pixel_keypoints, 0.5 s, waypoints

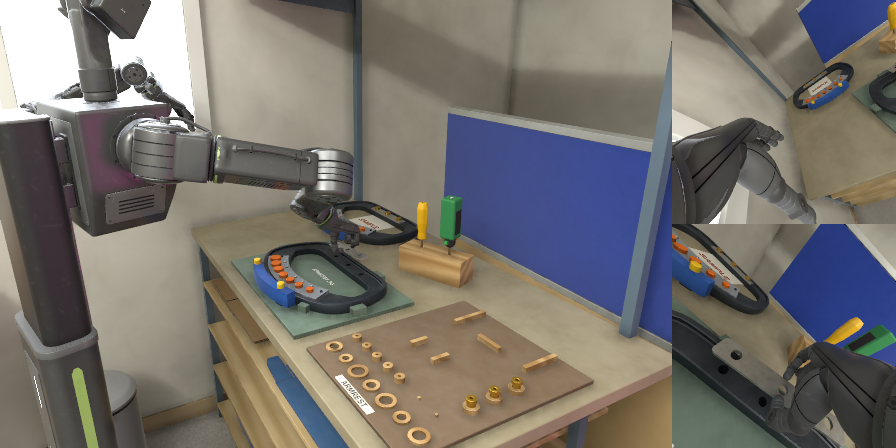R 33 73 1410, 14 91 38, 87 -30 39, 13, tips 15 21 91, 15 56 92, 5 38 53, -9 35 48, -18 35 43. L -472 -279 1550, 3 94 33, -75 24 -62, 81, tips 13 10 103, 18 -89 104, 3 -90 105, -11 -90 102, -24 -88 86. Base. Camera 609, -2 -94 -33

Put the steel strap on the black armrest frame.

R504480502508543504513539500t500508496i501491496m500500500r500500500l500500500 L336297499325362499357356499 B500500500
